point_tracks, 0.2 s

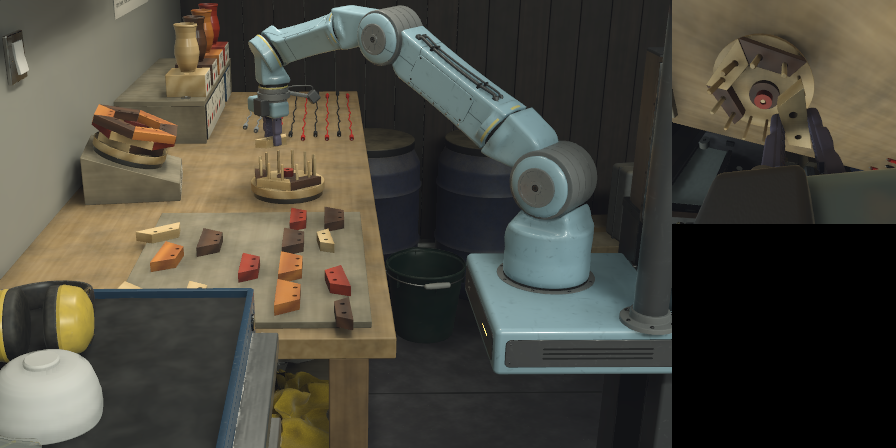R -131 -183 1939, 2 94 34, -60 -26 75, 23. Camera 603, 0 -94 -34
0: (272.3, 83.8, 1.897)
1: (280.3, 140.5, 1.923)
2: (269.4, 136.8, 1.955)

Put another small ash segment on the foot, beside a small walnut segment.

0: (271.2, 85.0, 1.911)
1: (276.3, 140.2, 1.945)
2: (271.2, 138.5, 1.960)
